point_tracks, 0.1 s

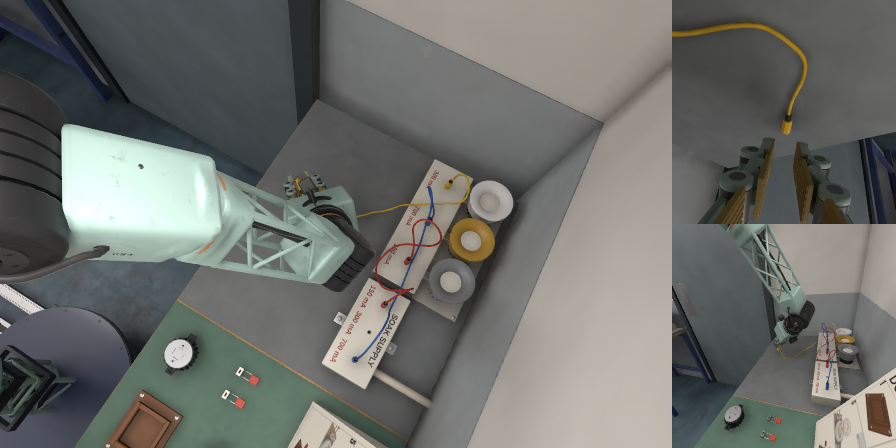R -76 -90 985, -24 -41 88, -95 27 -13, 24. Base. Camera 969, 4 -33 -94
0: (311.0, 202.4, 0.879)
1: (310.3, 179.7, 0.988)
2: (290.9, 184.9, 0.982)
base: (0.000, 0.000, 0.000)

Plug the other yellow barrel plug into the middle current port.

0: (310.2, 204.2, 0.904)
1: (309.1, 182.0, 1.013)
2: (291.7, 186.7, 1.007)
